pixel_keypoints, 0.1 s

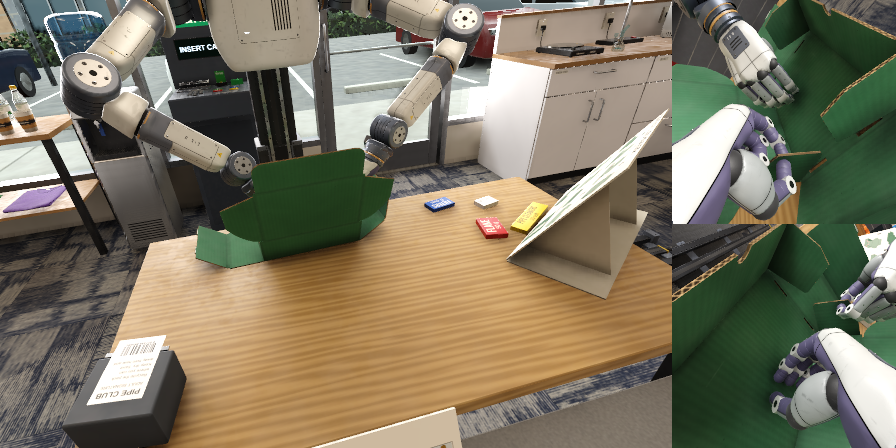R -108 28 943, 14 94 31, 96 -21 19, 12, tips 14 34 123, 21 59 123, 4 64 125, -12 65 121, -28 67 109. L 45 -29 926, 10 95 29, 97 -17 20, 0, tips 17 -39 105, 20 -53 107, 6 -45 63, -10 -43 56, -22 -42 51. Base. Camera 528, -7 -85 -53

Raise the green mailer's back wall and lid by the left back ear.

R450456505449523504464518506t501497501i501506502m500499500r500500500l500500500 L510418524518485521511487521t502488493i501512492m500500500r500500500l500500500 B500500500
